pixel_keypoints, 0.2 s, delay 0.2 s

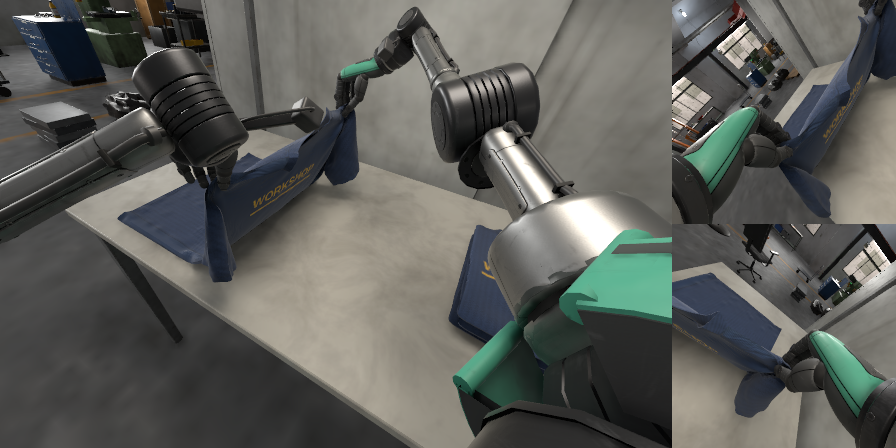R 26 -284 673, -19 70 69, -86 -45 23, 0, tips 22 48 122, 17 59 126, 5 39 120, -13 47 122, -28 50 110. L -175 -68 409, -21 54 82, 40 81 -43, 0, tips 14 -42 125, 22 -53 126, 5 -51 127, -12 -47 122, -28 -49 109. Base. Head -35 35. Camera 502, 7 -75 -65

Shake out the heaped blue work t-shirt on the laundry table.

R523261492512341496505336494t498526484i502479491m500500499r500501500l500500500 L385376520398475515395457520t506461478i497523489m500514492r500499500l500499500 B500500500
